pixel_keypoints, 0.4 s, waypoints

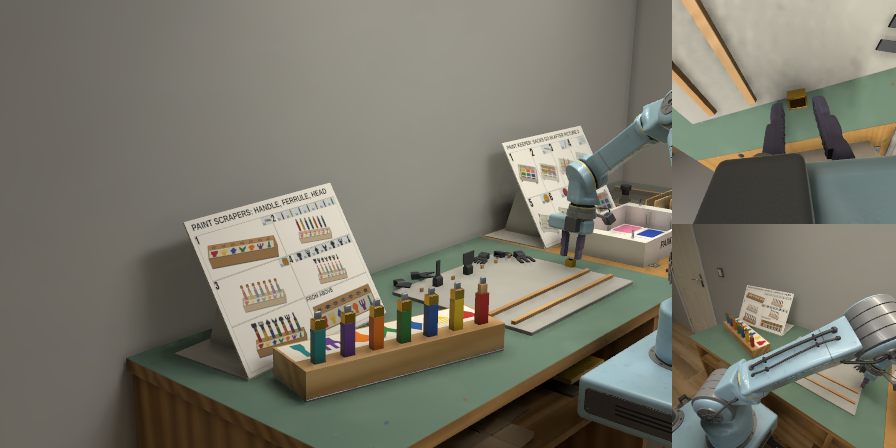R 580 72 2187, -7 98 20, -65 -20 73, 29. Base. Camera 1526, 0 -97 -26

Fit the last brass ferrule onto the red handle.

R742481503744557503727551503 B500500500
